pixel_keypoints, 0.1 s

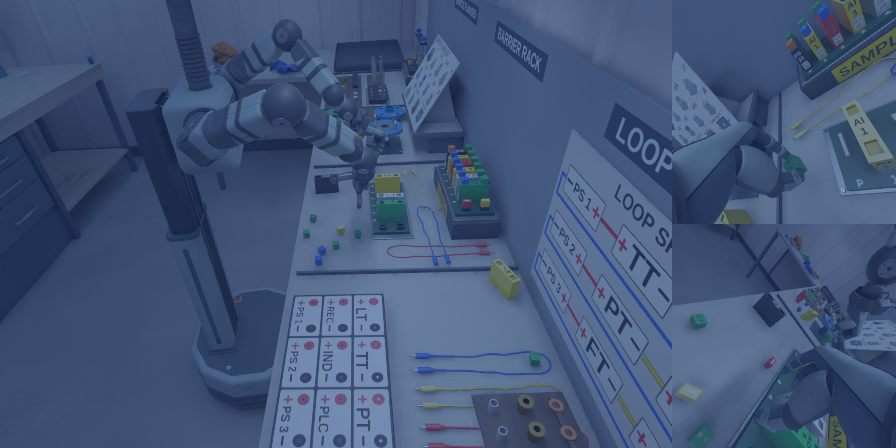R 72 -84 1262, 7 80 59, -2 -59 80, 36, tips 13 6 105, 13 72 105, 5 36 62, -8 34 55. L 140 -252 1453, 7 81 59, -89 32 -34, 8, tips 13 -24 104, 13 -51 105, 6 -37 54, -8 -34 49. Base. Camera 796, -7 -80 -59

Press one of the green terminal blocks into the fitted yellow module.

R521406500523466497522450503t500500500i500500500m500500500r500500500 L544346482542396485547395481t502486496i502513495m500500500r500500500 B500500500
